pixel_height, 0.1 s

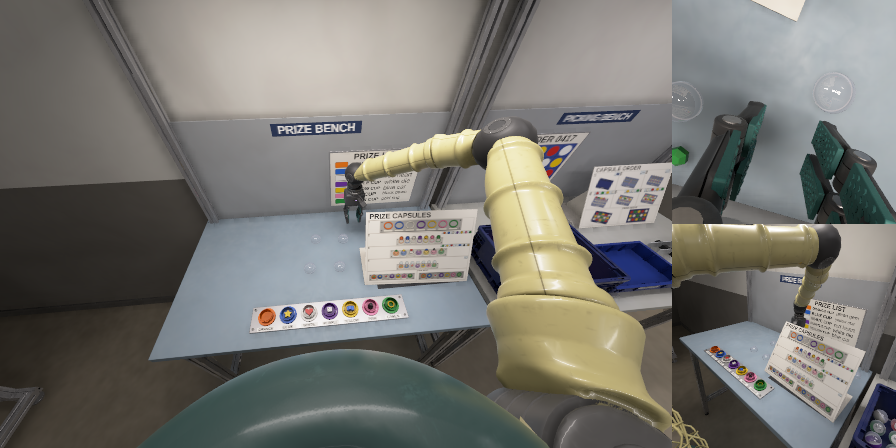R 77 720 751, 0 100 -1, -99 0 -15, 42. Base. Camera 827, 0 72 70, 100 0 0

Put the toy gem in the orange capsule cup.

R361210104501499499500 B500500500
